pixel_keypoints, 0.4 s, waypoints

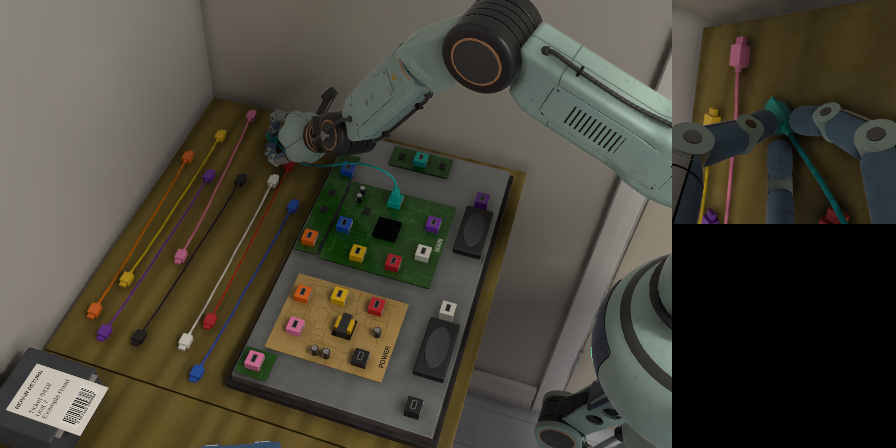R -109 -157 1539, -51 -4 86, 42 86 29, 13, tips 0 -14 147, 14 5 145, -14 5 145. Base. Camera 1907, 0 -65 -76

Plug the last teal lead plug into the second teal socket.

R472373504438370505444385503t500508500i495500501m505501501
